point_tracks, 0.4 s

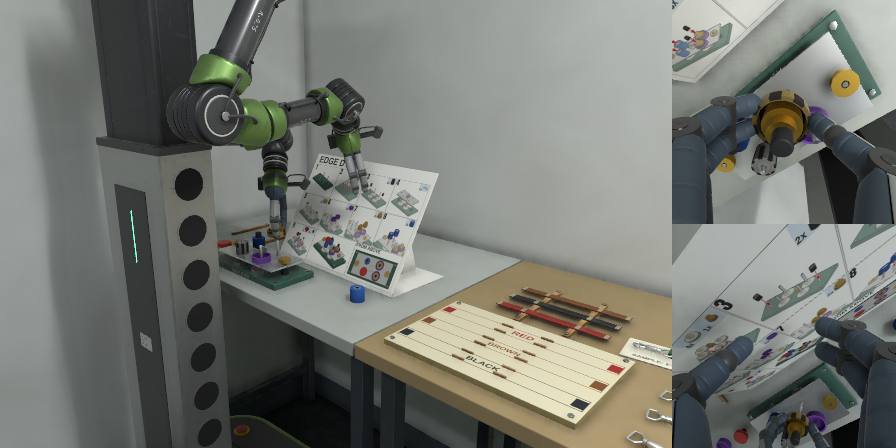R 52 -103 1341, 22 86 46, 14 44 -89, 51, tips 0 -35 145, 12 33 146, -12 33 147. L -146 13 1363, 1 95 31, -1 31 -95, 38, tips 0 27 144, 12 -27 146, -12 -29 147. Base. Camera 500, -1 -96 -28
0: (346.1, 135.3, 1.285)
1: (353.8, 175.7, 1.372)
2: (358.8, 186.5, 1.309)
3: (0.000, -0.035, 0.145)
4: (0.012, 0.033, 0.146)
5: (-0.012, 0.033, 0.147)
10: (274.4, 181.2, 1.326)
11: (275.3, 231.9, 1.336)
12: (277.8, 224.4, 1.391)
13: (0.000, 0.027, 0.144)
14: (0.012, -0.027, 0.146)
15: (-0.012, -0.029, 0.147)
base: (0.000, 0.000, 0.000)

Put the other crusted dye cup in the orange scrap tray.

0: (345.9, 135.3, 1.285)
1: (353.6, 175.7, 1.373)
2: (358.7, 186.5, 1.310)
3: (0.000, -0.034, 0.145)
4: (0.012, 0.034, 0.147)
10: (272.7, 163.4, 1.407)
11: (274.8, 210.4, 1.424)
12: (274.4, 205.8, 1.465)
13: (0.000, -0.009, 0.127)
14: (0.012, 0.004, 0.134)
15: (-0.012, 0.005, 0.134)
